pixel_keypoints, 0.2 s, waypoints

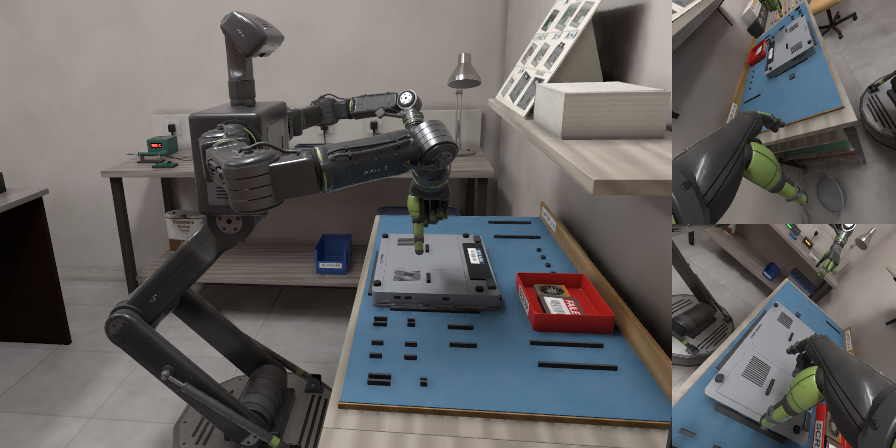R 159 27 1045, 1 96 29, 12 -29 95, 72, tips 15 -12 123, 16 105 124, 6 43 74, -10 40 66, -21 39 59. L 245 -164 1676, 3 95 31, -21 -30 93, 96, tips 15 12 123, 24 -106 124, 6 -106 125, -10 -40 66, -21 -39 60. Base. Camera 485, -3 -95 -31

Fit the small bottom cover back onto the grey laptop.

R563418485562523488562502484t500501500i500501500m500500500r500500500l500500500 L579361500t500500500i500500501m500500500r500500500l500500500 B500500500
